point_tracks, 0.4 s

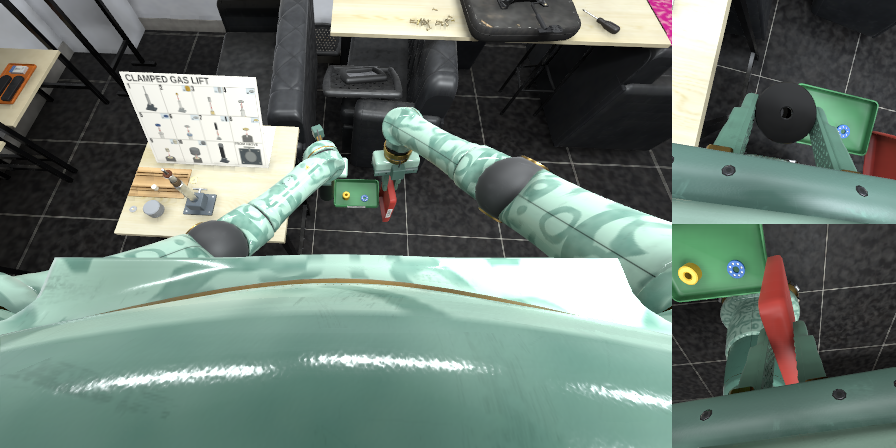R 155 -111 776, 3 51 86, 100 -9 2, 19. L -28 -154 788, -1 -11 99, 100 2 1, 49. Base. Head 0 69. Camera 1643, 0 -36 -93
0: (395.5, 154.2, 0.673)
1: (382.1, 185.1, 0.776)
2: (395.5, 183.9, 0.777)
10: (324.2, 165.8, 0.668)
11: (337.2, 170.4, 0.788)
12: (313.5, 169.9, 0.787)
base: (0.000, 0.000, 0.000)
head: (0.001, 1.198)

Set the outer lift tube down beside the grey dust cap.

0: (395.4, 154.0, 0.672)
1: (384.3, 184.6, 0.775)
2: (391.1, 184.0, 0.776)
10: (324.0, 165.4, 0.666)
11: (336.5, 169.8, 0.785)
12: (316.2, 169.6, 0.786)
base: (-0.013, 0.092, -0.006)
